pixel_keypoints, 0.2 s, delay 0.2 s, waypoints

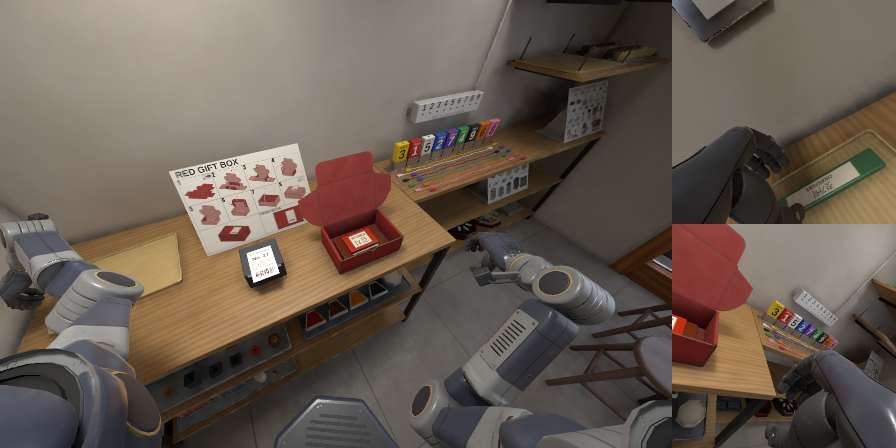R 349 86 572, 2 41 91, 6 -91 41, 36, tips 15 22 124, 21 72 125, 4 72 125, -12 72 122, -27 75 109. L -785 180 621, -7 60 80, 86 -36 35, 44, tips 15 -17 125, 21 -76 125, 4 -76 125, -13 -77 122, -27 -79 109. Base. Head 4 46. Camera 1473, 0 -69 -72

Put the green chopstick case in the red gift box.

R666525500638567497633531503t500500500i500500500m500500500l500500500 L190584555249599548217617545t500502500i500498500m500498500r500498500l500498500 B500501500 E500500
